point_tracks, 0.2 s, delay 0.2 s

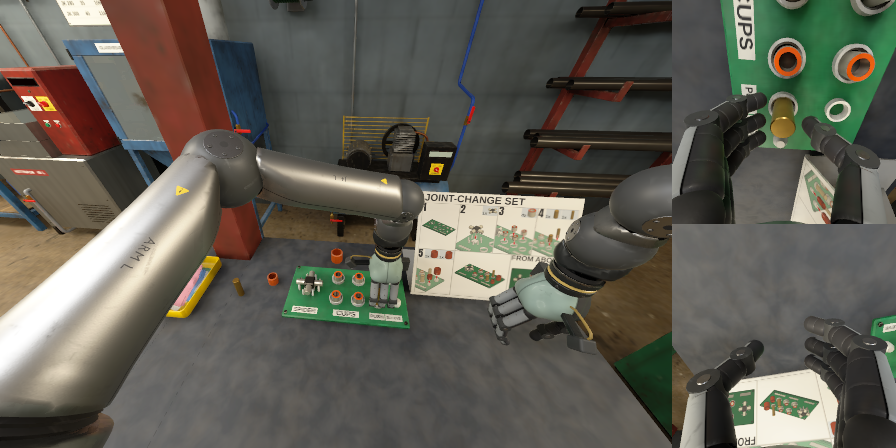R 356 206 435, 0 79 61, -97 -14 18, 42, tips 0 -30 145, 23 29 147, 0 29 146, -23 29 147. L 120 184 604, 1 80 61, 11 -60 79, 37, tips 0 28 145, 23 -26 147, 0 -27 146, -23 -26 146. Base. Head 6 37. Camera 560, 0 -79 -61
0: (555.4, 291.6, 0.362)
1: (536.8, 332.9, 0.429)
2: (500.8, 325.6, 0.441)
3: (0.000, -0.030, 0.145)
4: (0.023, 0.029, 0.147)
5: (0.000, 0.029, 0.146)
6: (-0.023, 0.029, 0.147)
10: (385.0, 260.4, 0.532)
11: (378.8, 282.7, 0.627)
12: (379.9, 300.6, 0.582)
13: (0.000, 0.028, 0.145)
14: (0.023, -0.026, 0.147)
15: (0.000, -0.027, 0.146)
16: (-0.023, -0.026, 0.146)
base: (0.000, 0.000, 0.000)
head: (0.098, 0.650)

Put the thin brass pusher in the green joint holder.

0: (555.3, 291.6, 0.362)
1: (536.9, 332.9, 0.429)
2: (500.6, 325.6, 0.441)
3: (0.000, -0.031, 0.145)
10: (386.0, 252.9, 0.517)
11: (379.5, 276.8, 0.612)
12: (380.7, 294.9, 0.567)
